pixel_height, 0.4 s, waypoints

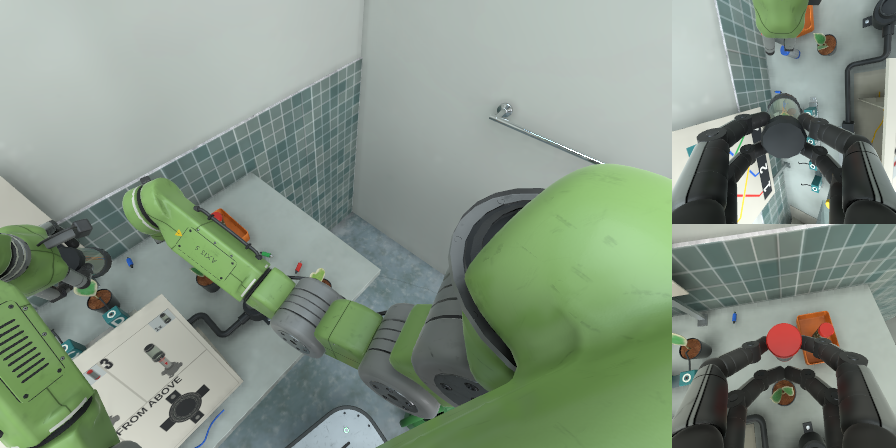R -381 596 447, -36 81 46, 79 0 62, 26, tips 18 -20 146, 18 22 146, -18 6 141, -18 -6 141. L -446 456 265, -28 84 46, 51 54 -67, 29, tips 18 22 145, 18 -23 145, -18 -22 146, -18 23 146. Base. Camera 814, 0 80 60, 100 0 0

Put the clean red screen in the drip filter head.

R214251233499501500485t500519492i500472489m500490495r500510495 L067261359500500500485t500476489i504535484m504534483r504465484 B500500500
